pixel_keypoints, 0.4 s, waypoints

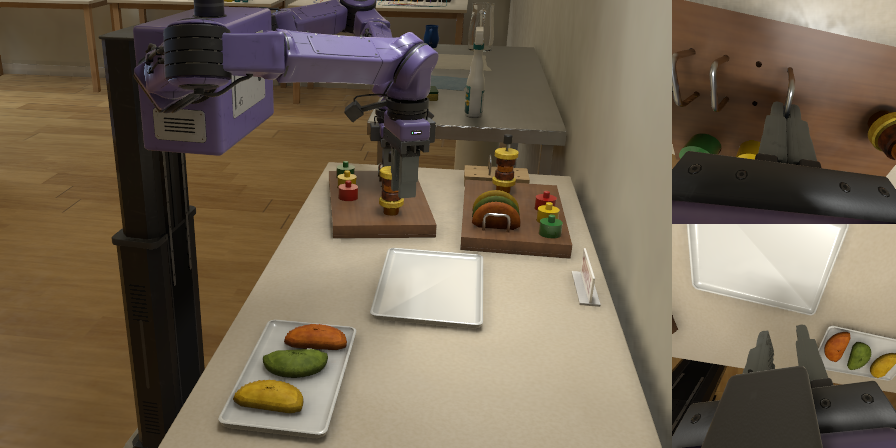R 114 -63 1276, -1 92 38, 24 37 -89, 28. L 124 -123 1772, -1 92 38, 4 38 -92, 5. Base. Camera 649, 1 -92 -39

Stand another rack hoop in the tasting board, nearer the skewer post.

R569340500562436500571450500 L552355503551429504551426501 B500500500
